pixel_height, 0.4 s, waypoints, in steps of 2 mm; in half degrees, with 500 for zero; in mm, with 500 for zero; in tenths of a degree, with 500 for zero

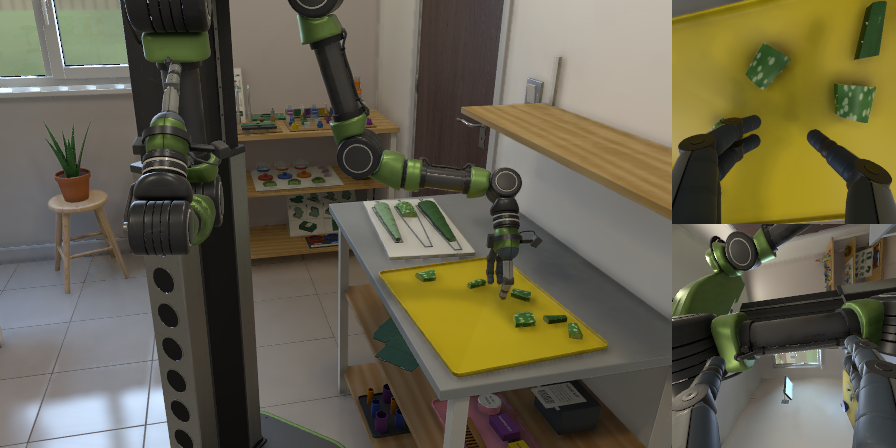R -249 205 917, -10 -14 98, -6 99 14, 126, tips 0 -75 146, 12 74 147, -12 74 147. L 391 678 1221, -1 100 1, 1 1 -100, 50, tips 0 34 145, 12 -33 147, -12 -33 146. Base. Camera 1530, 0 39 92, 100 0 0

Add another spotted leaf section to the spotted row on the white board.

R178115663 L525305424499472499499i500500500m500500500 B500500500
